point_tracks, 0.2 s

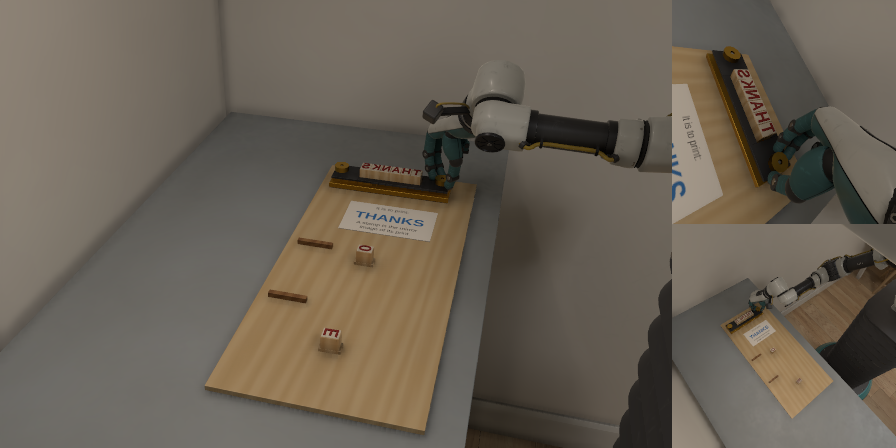R 184 -83 1283, -1 85 53, -41 -49 77, 22, tips 15 25 124, 24 63 125, 6 62 125, -10 40 66, -21 39 60. Base. Camera 654, 1 -85 -53
0: (447.8, 111.2, 1.220)
1: (447.6, 180.8, 1.267)
2: (435.2, 170.1, 1.300)
3: (0.015, 0.025, 0.124)
4: (0.024, 0.063, 0.125)
5: (0.006, 0.062, 0.125)
6: (-0.010, 0.040, 0.066)
7: (-0.021, 0.039, 0.060)
base: (0.000, 0.000, 0.000)

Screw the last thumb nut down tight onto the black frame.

0: (447.7, 111.4, 1.219)
1: (445.8, 179.6, 1.271)
2: (436.8, 171.8, 1.295)
3: (0.016, 0.038, 0.122)
4: (0.024, 0.061, 0.125)
5: (0.006, 0.059, 0.123)
6: (-0.010, 0.040, 0.065)
7: (-0.021, 0.039, 0.059)
